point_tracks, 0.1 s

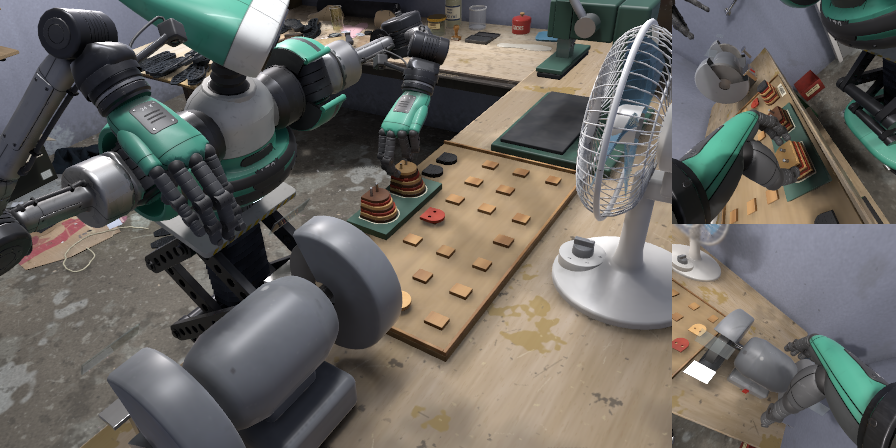R -158 -17 666, 10 82 57, 78 29 -55, 96, tips 15 -12 123, 21 106 124, 4 106 125, -13 107 122, -28 104 102. L 126 -117 1122, 15 84 52, 62 -49 62, 41, tips 16 -16 124, 24 -72 125, 6 -73 126, -10 -43 56, -22 -41 51. Base. Camera 637, -11 -82 -57
0: (170.9, 112.1, 0.597)
1: (166.9, 194.9, 0.698)
2: (232.4, 222.7, 0.634)
3: (0.015, -0.012, 0.123)
4: (0.021, 0.106, 0.124)
5: (0.004, 0.106, 0.125)
6: (-0.013, 0.107, 0.122)
7: (-0.028, 0.104, 0.102)
10: (393.5, 104.4, 1.060)
11: (408.0, 156.2, 1.141)
12: (390.7, 169.6, 1.104)
13: (0.016, -0.016, 0.124)
14: (0.024, -0.072, 0.125)
15: (0.006, -0.073, 0.126)
16: (-0.010, -0.043, 0.056)
17: (-0.022, -0.041, 0.051)
base: (0.000, 0.000, 0.000)

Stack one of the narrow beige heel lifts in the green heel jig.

0: (170.8, 112.2, 0.597)
1: (166.9, 195.0, 0.698)
2: (232.3, 222.8, 0.634)
10: (394.2, 101.5, 1.052)
11: (410.3, 152.7, 1.136)
12: (389.7, 168.6, 1.092)
13: (0.016, -0.008, 0.124)
14: (0.024, -0.082, 0.125)
15: (0.006, -0.083, 0.126)
16: (-0.010, -0.041, 0.060)
17: (-0.022, -0.041, 0.053)
